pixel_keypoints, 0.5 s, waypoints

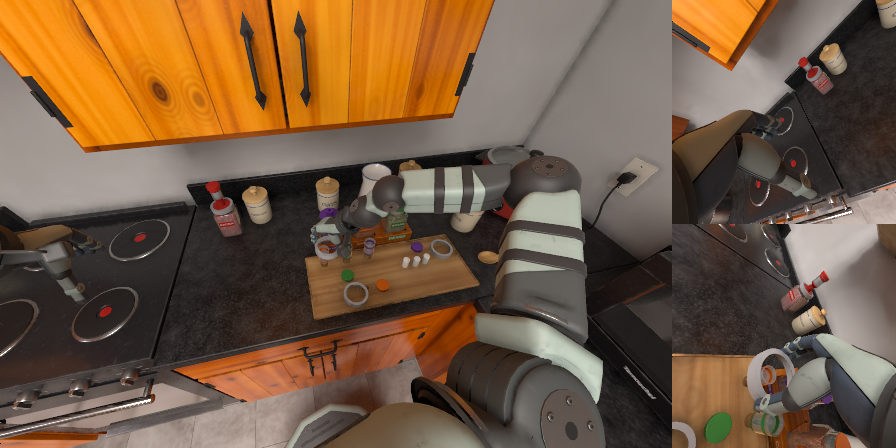R -24 61 653, -1 68 73, -83 -42 38, 65, tips 12 1 105, 20 78 105, 6 79 105, -8 34 49. L -389 73 367, 0 68 73, 43 66 -62, 81, tips 13 10 103, 18 -89 104, 3 -89 105, -11 -90 102. Base. Camera 669, 0 -68 -73

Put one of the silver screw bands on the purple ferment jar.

R492429568503485568482474550t501524499i499488501m500488499r500502498 L176487498246608499260533499 B500500500
